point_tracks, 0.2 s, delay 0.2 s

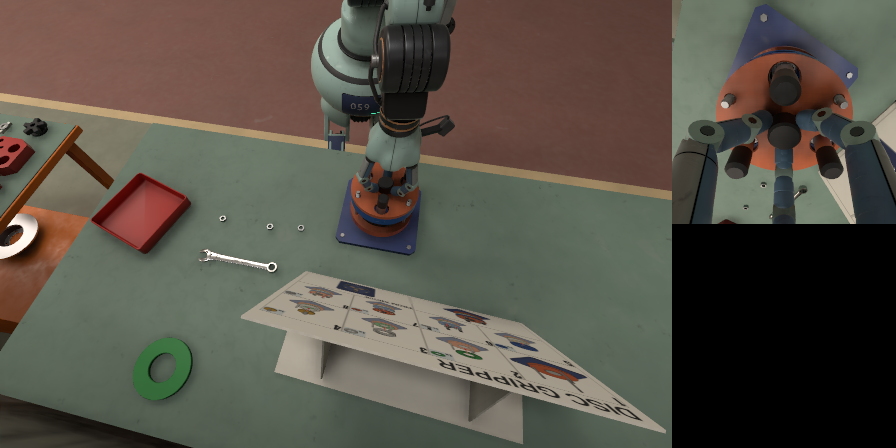R 96 -78 599, 2 48 88, -20 86 -46, 27, tips 0 -21 147, 18 11 147, -20 11 147. Base. Camera 614, -2 -48 -88
0: (394.5, 136.8, 0.494)
1: (387.0, 172.2, 0.610)
2: (383.8, 192.0, 0.588)
3: (0.000, -0.021, 0.147)
4: (0.018, 0.011, 0.147)
5: (-0.020, 0.011, 0.147)
base: (0.000, 0.000, 0.000)

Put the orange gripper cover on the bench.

0: (394.4, 137.0, 0.494)
1: (386.3, 176.1, 0.606)
2: (384.4, 188.1, 0.593)
3: (0.000, -0.003, 0.137)
4: (-0.005, -0.003, 0.132)
5: (0.005, -0.003, 0.132)
